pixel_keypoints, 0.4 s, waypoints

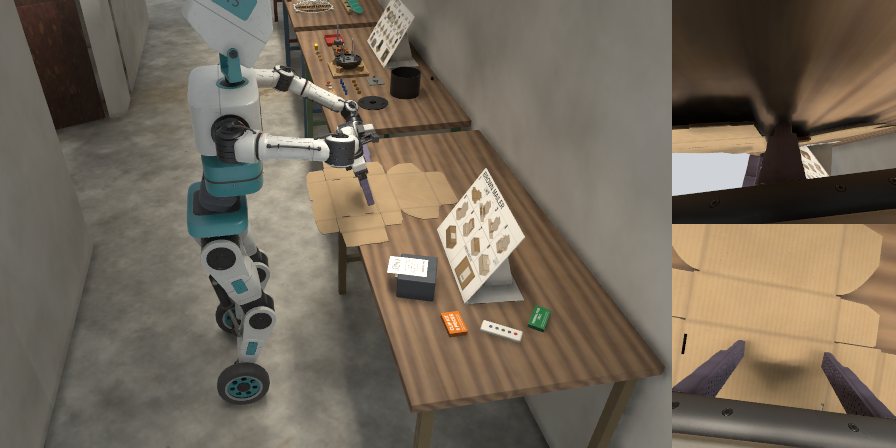R 110 -114 2125, 28 74 61, 17 59 -79, 112. L 129 -233 2332, 29 90 -32, 94 -21 27, 0. Base. Camera 2039, -1 -80 -60

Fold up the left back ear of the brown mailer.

R524424512530448511538479511 L522371500 B500500500
